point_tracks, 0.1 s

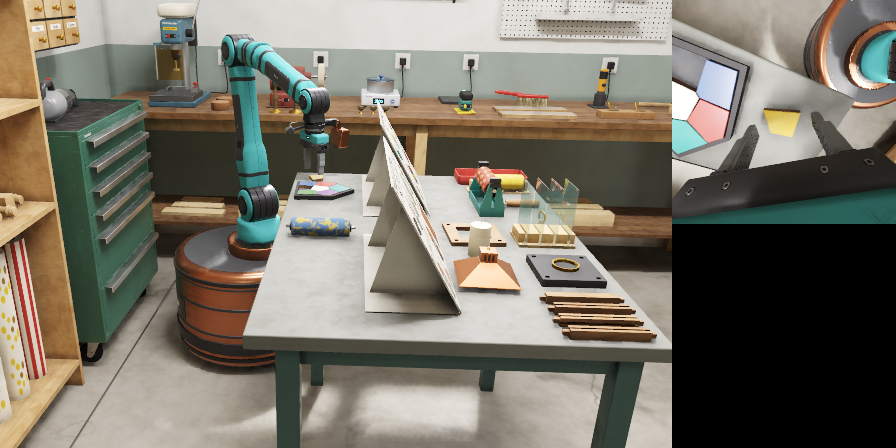R -74 -189 2062, -2 93 35, -55 -30 77, 73. Base. Camera 600, 2 -93 -36
0: (313.2, 131.7, 2.020)
1: (320.4, 170.2, 2.026)
2: (305.8, 163.7, 2.099)
base: (0.000, 0.000, 0.000)

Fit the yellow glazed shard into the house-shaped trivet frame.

0: (313.1, 133.5, 2.022)
1: (319.5, 171.6, 2.032)
2: (306.5, 165.8, 2.097)
